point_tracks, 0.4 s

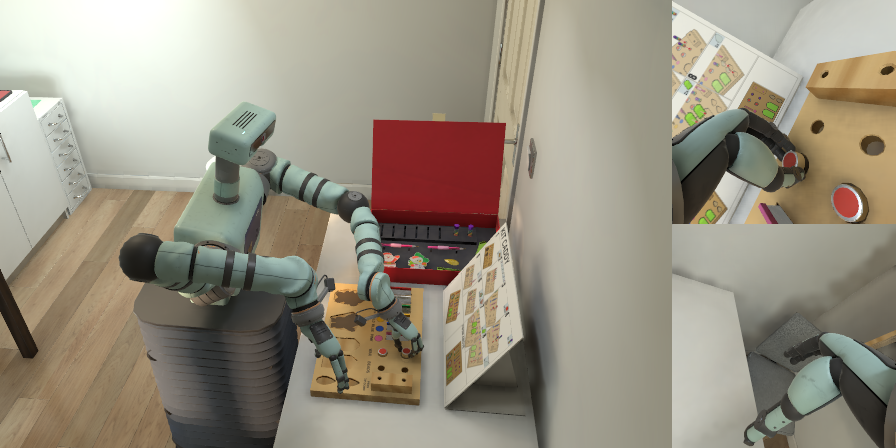R -10 290 1241, 4 81 59, 53 49 -70, 81, tips 13 -10 103, 18 89 104, 3 90 105. L 182 328 1610, 6 79 61, -85 -28 44, 17, tips 12 -23 105, 18 -53 105, 3 -53 105. Base. Camera 1266, -4 -81 -59
0: (326.9, 325.9, 1.170)
1: (317.0, 352.6, 1.276)
2: (343.3, 385.4, 1.206)
3: (0.013, -0.010, 0.103)
4: (0.018, 0.089, 0.104)
5: (0.003, 0.090, 0.105)
10: (405.6, 317.7, 1.537)
11: (398.9, 347.4, 1.619)
12: (411.9, 352.6, 1.602)
13: (0.012, -0.023, 0.105)
14: (0.018, -0.053, 0.105)
15: (0.003, -0.053, 0.105)
base: (0.000, 0.000, 0.000)

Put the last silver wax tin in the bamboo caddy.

0: (326.8, 325.9, 1.170)
1: (316.9, 352.6, 1.276)
2: (343.2, 385.4, 1.206)
10: (403.9, 320.1, 1.535)
11: (401.3, 349.2, 1.617)
12: (409.1, 352.3, 1.607)
13: (0.013, -0.033, 0.102)
14: (0.018, -0.048, 0.103)
15: (0.004, -0.049, 0.104)
